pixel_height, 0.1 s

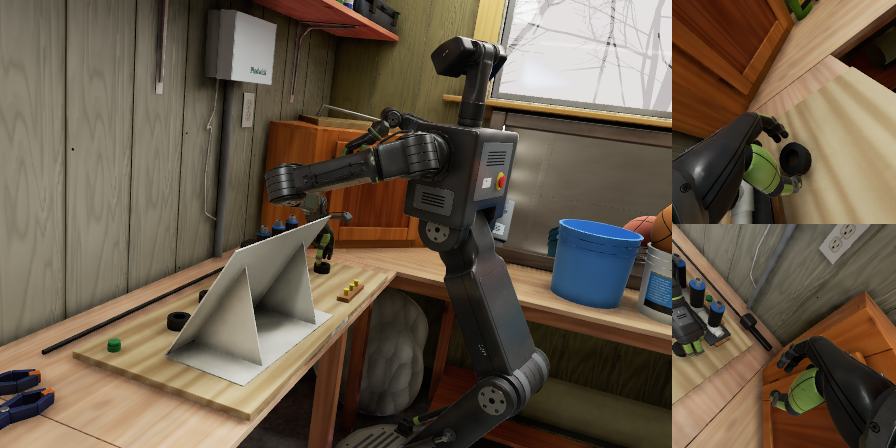R 93 254 1870, 0 100 0, -100 0 8, 35, tips 15 22 124, 24 72 126, 6 72 126, -10 40 66, -22 39 60. L 22 521 1647, 0 100 0, -30 0 -95, 62, tips 15 -8 124, 24 -85 125, 6 -85 125, -10 -40 66, -22 -39 60. Base. Camera 584, 3 24 97, 99 -12 0

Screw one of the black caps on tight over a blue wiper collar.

R352169330500500500499t500500500m500500500r500500500l501501499 L321261051500500500501t500500500m500499500r500500500l500500500 B500500500
